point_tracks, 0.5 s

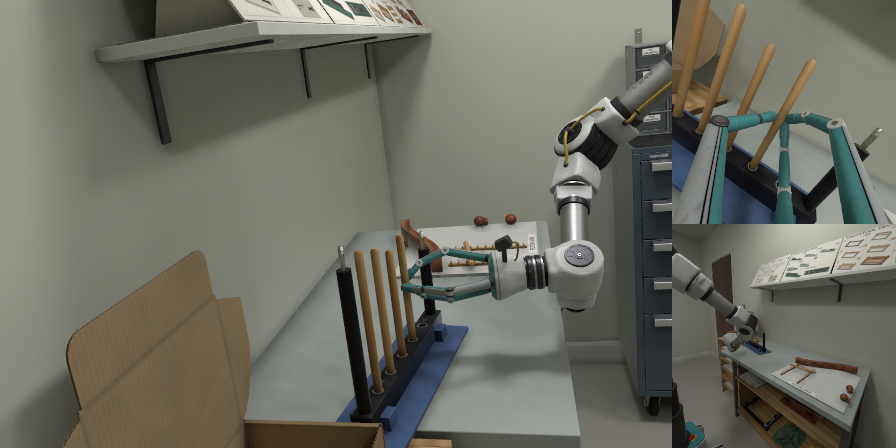R 130 107 1123, -97 11 20, 17 -25 95, 8, tips 0 -18 199, 7 3 199, -4 3 199. Base. Camera 560, -14 -96 -25
0: (475.4, 276.5, 1.098)
1: (406.8, 285.4, 1.109)
2: (407.7, 280.1, 1.136)
3: (0.000, -0.018, 0.199)
4: (0.007, 0.003, 0.199)
5: (-0.004, 0.003, 0.199)
base: (0.000, 0.000, 0.000)

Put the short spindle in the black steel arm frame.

0: (476.3, 284.7, 1.102)
1: (408.0, 292.5, 1.116)
2: (408.7, 288.6, 1.135)
3: (0.000, -0.005, 0.195)
4: (0.003, -0.005, 0.196)
5: (0.001, -0.008, 0.195)
